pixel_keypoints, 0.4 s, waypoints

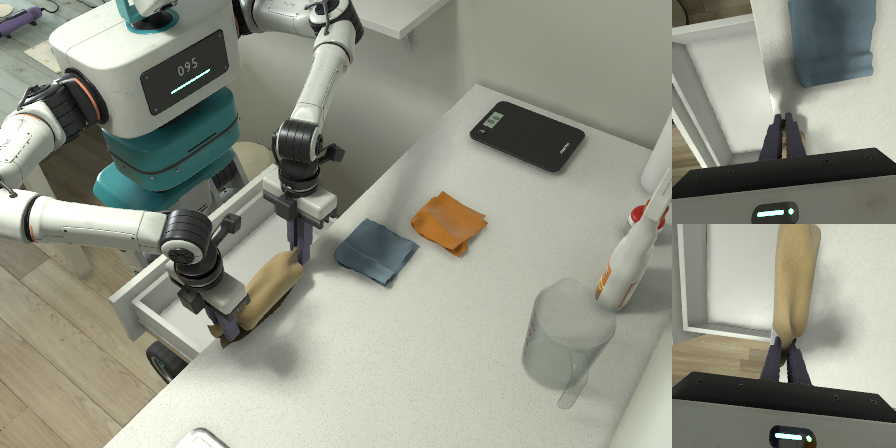R -185 179 1045, 8 62 78, 79 43 -43, 11. L -68 57 1154, -3 73 68, 79 43 -43, 7. Base. Camera 1837, -3 -68 -74

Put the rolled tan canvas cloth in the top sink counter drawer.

R368555553379607547389618550 L452439547457514545449507543
